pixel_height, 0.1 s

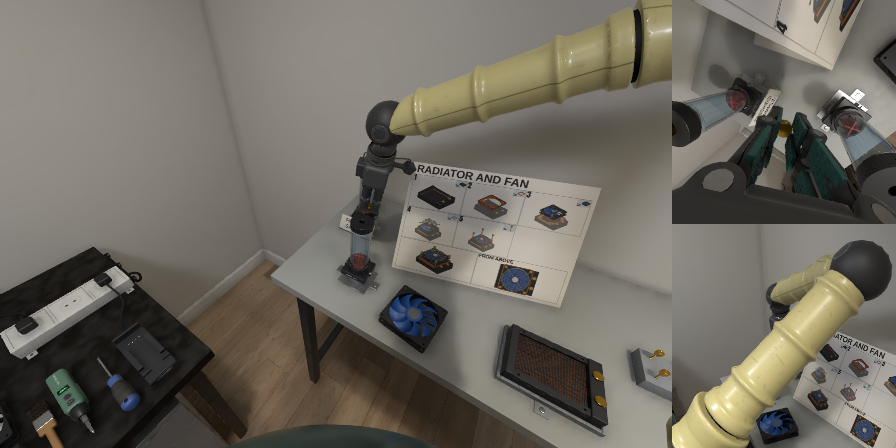R 92 409 579, -4 98 21, -30 19 -93, 16. Base. Camera 588, 0 64 77, 100 0 0

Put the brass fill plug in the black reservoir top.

R369198201509451489484 B500500500
